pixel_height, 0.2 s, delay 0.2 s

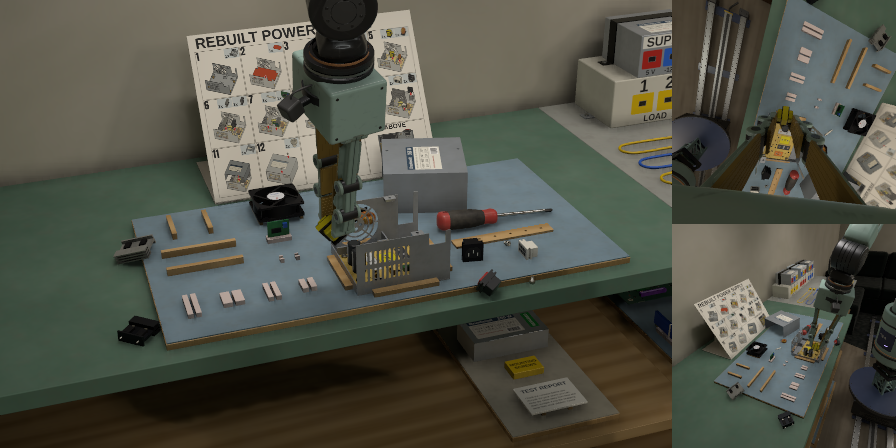R -21 668 1324, -4 98 21, -44 -21 88, 29. Base. Camera 816, -2 46 89, 100 3 0

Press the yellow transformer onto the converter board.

R363200148483504518492 B500500500
